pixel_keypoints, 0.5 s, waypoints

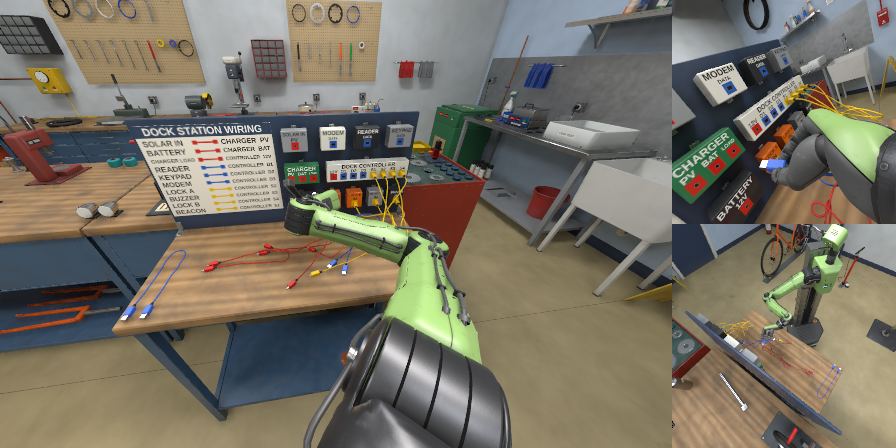R -56 -80 723, -34 -9 94, 90 -31 30, 4, tips 16 33 125, 16 58 126, 6 45 63, -10 43 55. Base. Head -60 36. Camera 556, 0 -81 -58

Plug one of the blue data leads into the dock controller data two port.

R492454492478457495483455491t501522492i504478491m500500500r500500500 B500500500
